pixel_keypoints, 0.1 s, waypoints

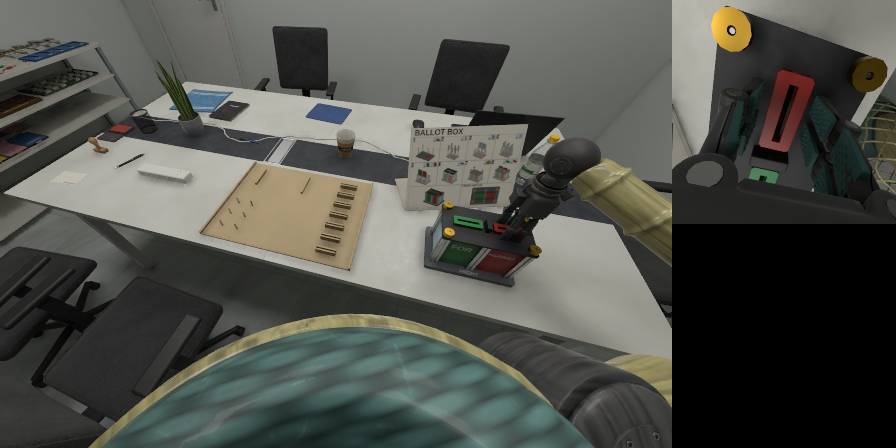R 492 12 683, 2 64 77, -26 75 -61, 48. Base. Head -15 51. Camera 709, 0 -63 -78

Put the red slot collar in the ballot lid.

R706444458676480469681510458 B500500500 E500500
